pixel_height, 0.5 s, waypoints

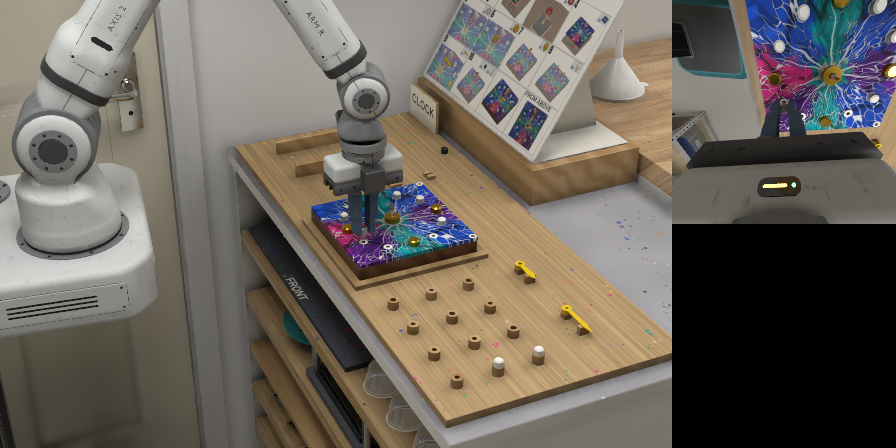R 23 873 1484, -1 100 0, 92 1 39, 12. Base. Camera 952, -1 51 86, 100 2 0

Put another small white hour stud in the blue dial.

R363229070500499500488 B500500500
